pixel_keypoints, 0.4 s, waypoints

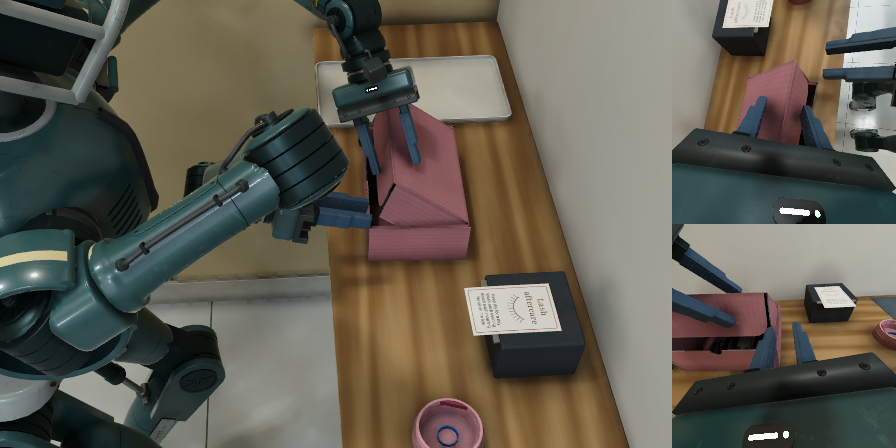R 34 -15 1188, 97 14 21, 9 61 -78, 24. L 83 -90 1230, 29 94 20, -94 24 23, 48. Base. Camera 1007, 0 -66 -75

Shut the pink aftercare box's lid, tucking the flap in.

R447486478529493488537513483 L514306520525435519569408513 B500500500
